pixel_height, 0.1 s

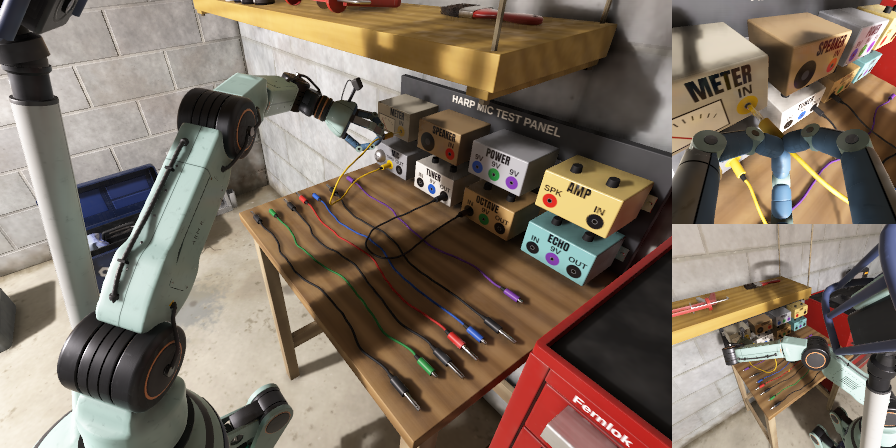R 95 389 873, 88 45 -18, -36 35 -87, 2, tips 0 -9 129, 9 2 133, -9 2 133. Base. Camera 535, -3 60 80, 100 6 0

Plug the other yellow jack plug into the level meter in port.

R384136146500500499498t500502500i488496492m512497492
